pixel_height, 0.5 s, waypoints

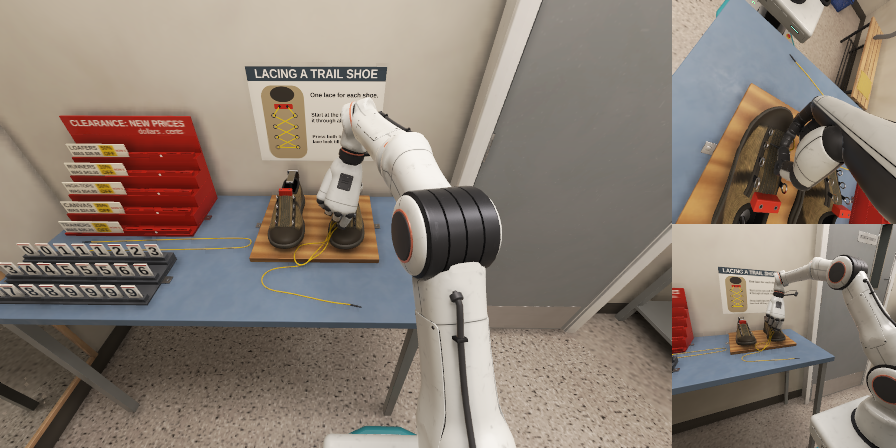R 22 497 657, -9 87 49, -25 46 -85, 0, tips 25 57 155, 27 75 157, 10 64 89, -14 61 79, -31 60 72. Base. Camera 587, 0 63 78, 100 0 0

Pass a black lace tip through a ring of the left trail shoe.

R342212091500500500500t503520488i504482488m500500500r500500500l501500500 B500500500
